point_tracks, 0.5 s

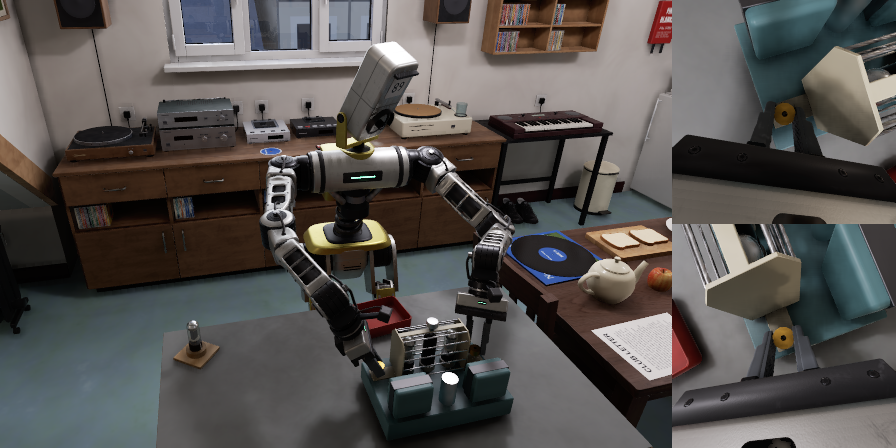R 90 308 1075, 49 75 44, 8 46 -88, 23. L 319 284 1133, -14 99 -2, -96 -13 23, 23. Base. Camera 856, 1 -88 -47
0: (350.4, 328.4, 1.022)
1: (374.9, 357.9, 1.094)
2: (378.0, 372.1, 1.056)
10: (481.3, 294.9, 1.135)
11: (464.5, 345.1, 1.138)
12: (483.9, 348.7, 1.128)
base: (0.000, 0.000, 0.000)

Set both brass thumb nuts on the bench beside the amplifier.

0: (347.1, 310.3, 1.037)
1: (373.1, 347.0, 1.091)
2: (373.1, 353.3, 1.073)
10: (498.5, 285.7, 1.125)
11: (481.6, 335.5, 1.130)
12: (490.6, 338.3, 1.122)
